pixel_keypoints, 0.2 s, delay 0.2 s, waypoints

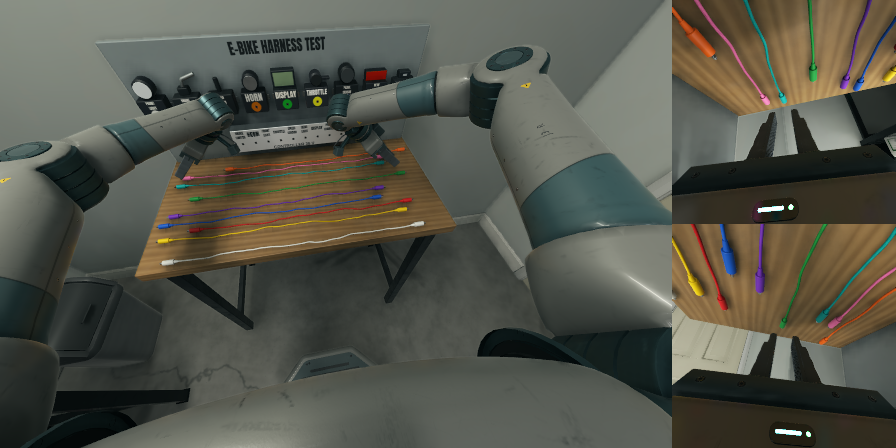R 190 -220 755, 68 25 69, -29 -77 57, 28. L -494 -172 720, -71 45 55, 5 80 -59, 28. Base. Camera 555, 0 -59 -81

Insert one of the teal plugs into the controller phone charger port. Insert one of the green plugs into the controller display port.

R541379521563412518557399517 L355389514339432512344417511 B500500500
